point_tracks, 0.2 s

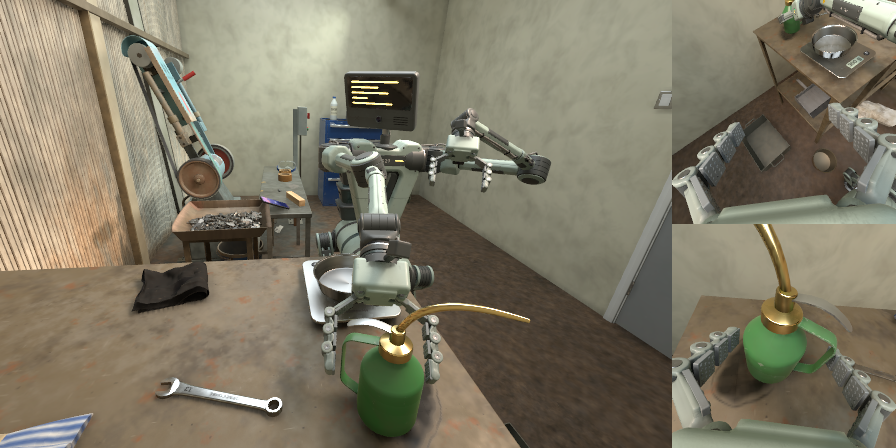R 56 192 378, -8 77 -64, -100 -7 4, 116. L 318 -97 790, -26 85 -45, -95 -16 26, 116. Camera 370, 5 -93 -37
0: (378.7, 289.5, 0.454)
1: (434.8, 381.5, 0.376)
2: (325.9, 371.7, 0.381)
10: (460.1, 151.6, 0.843)
11: (429.8, 182.8, 0.807)
12: (484.8, 189.3, 0.772)

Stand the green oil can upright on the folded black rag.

0: (378.5, 289.7, 0.454)
1: (418.7, 380.1, 0.376)
2: (341.7, 373.5, 0.380)
10: (460.1, 151.7, 0.843)
11: (429.7, 182.9, 0.807)
12: (484.8, 189.4, 0.772)
